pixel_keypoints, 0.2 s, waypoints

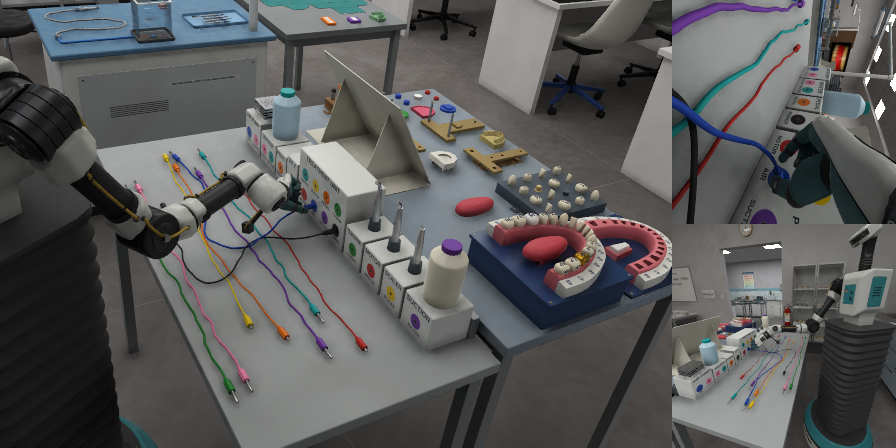R -93 -46 1763, 63 34 69, -48 -53 70, 9, tips 15 29 124, 16 64 125, 6 44 74, -10 40 65, -21 39 59. Base. Camera 1022, 9 -82 -57

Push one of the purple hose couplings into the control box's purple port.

R431443496465475495459463498t500498500i499503500m500500501r500500501l500500500 B500500500
